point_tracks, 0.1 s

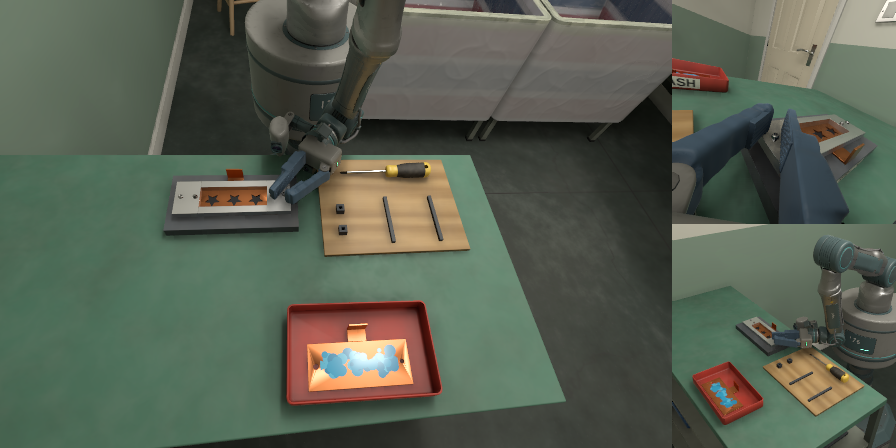R -112 -63 672, -51 73 -45, -86 -48 19, 15. Base. Camera 604, 11 -52 -85
0: (311.0, 151.2, 0.727)
1: (285.1, 194.8, 0.669)
2: (270.2, 186.4, 0.676)
base: (0.000, 0.000, 0.000)

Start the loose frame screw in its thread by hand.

0: (310.9, 150.4, 0.725)
1: (284.9, 194.0, 0.667)
2: (270.0, 185.7, 0.674)
